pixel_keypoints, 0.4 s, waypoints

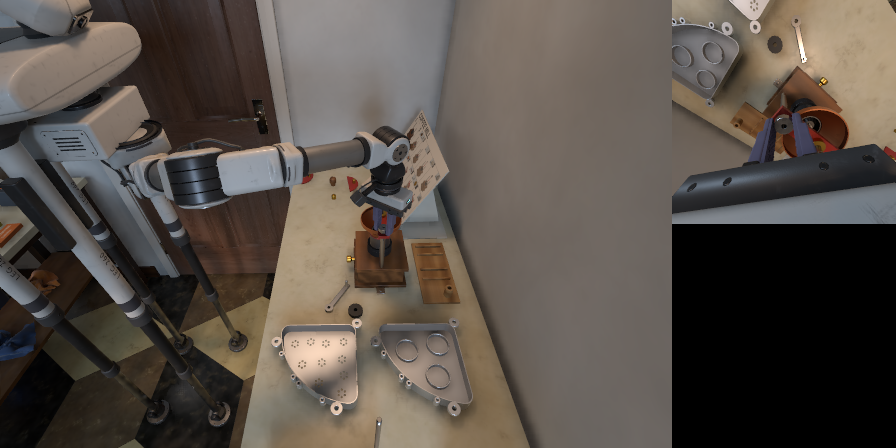R 118 8 812, 5 74 67, -79 -39 48, 24. Base. Camera 786, -5 -74 -67

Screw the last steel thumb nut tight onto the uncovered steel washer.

R549444502556511495537496507 B500500500
